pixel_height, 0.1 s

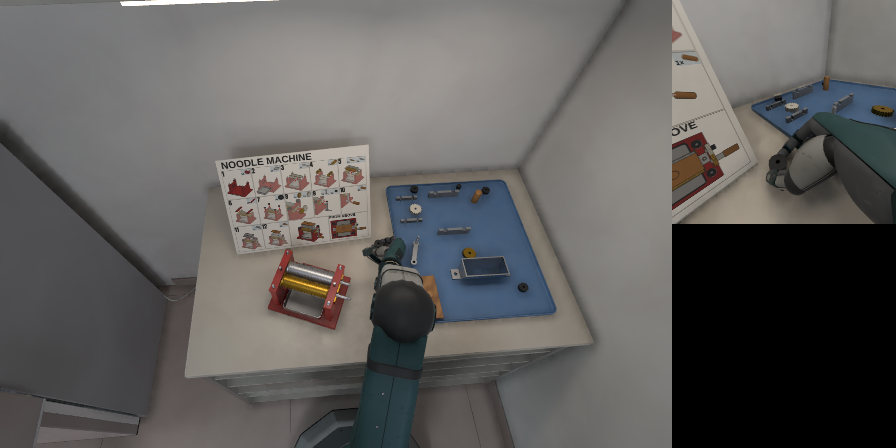R 138 997 548, -41 71 57, 81 0 58, 11, tips 16 28 124, 16 64 125, 6 44 65. Base. Camera 1012, 0 85 53, 100 0 0

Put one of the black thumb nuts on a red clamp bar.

R378240033500500500489t501515496i502487496m500501498 B500500500
